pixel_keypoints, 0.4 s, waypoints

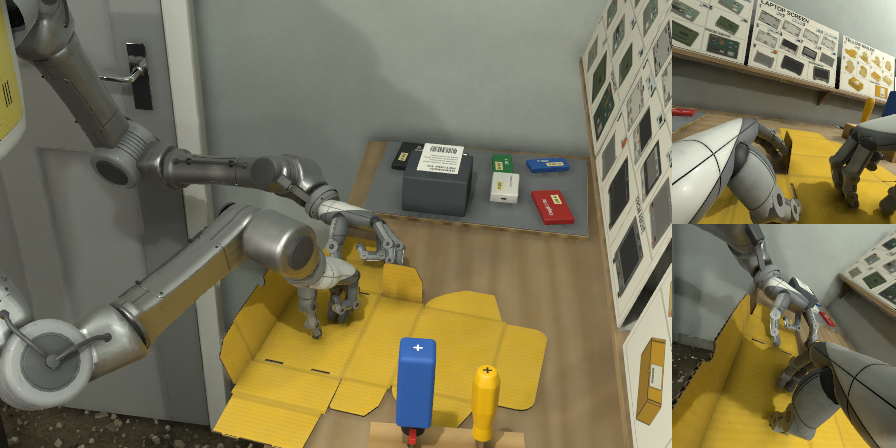R -15 151 1384, 1 85 52, 63 -41 65, 35, tips 14 26 135, 25 75 136, 7 79 136, -10 43 71. L 47 82 1474, 10 93 -35, -95 19 24, 64, tips 13 -13 133, 26 -94 135, 7 -93 135, -11 -43 71. Base. Camera 880, -1 -85 -53

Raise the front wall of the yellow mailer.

R490558505478668504503639506t500500500i501509501m500500501r500500500 L521485505503592506556577504t498510500i500502500m500500500r500500500 B500500500
